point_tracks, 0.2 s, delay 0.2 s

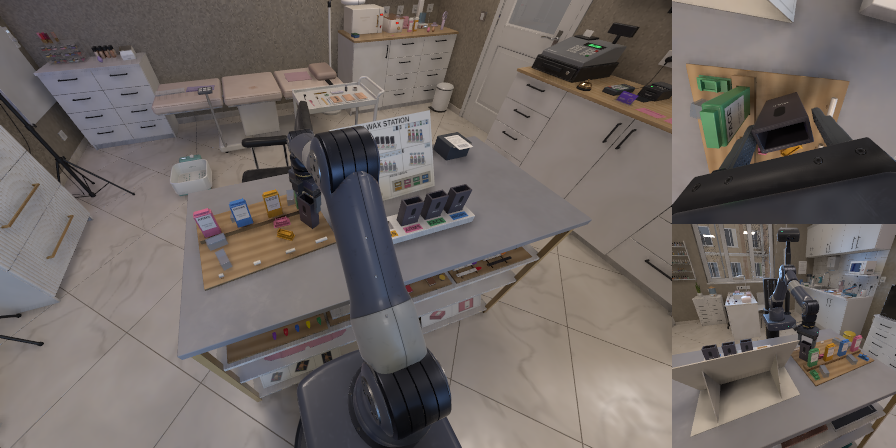R -94 -71 861, 0 67 74, 74 50 -45, 79. Base. Head -18 48. Camera 1575, 0 -67 -74
0: (304.2, 173.0, 0.773)
1: (297.6, 195.4, 0.884)
2: (317.6, 208.8, 0.839)
base: (0.000, 0.000, 0.000)
head: (-0.322, 0.831)

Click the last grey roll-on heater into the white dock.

0: (304.1, 172.9, 0.772)
1: (301.4, 197.9, 0.875)
2: (313.3, 205.9, 0.848)
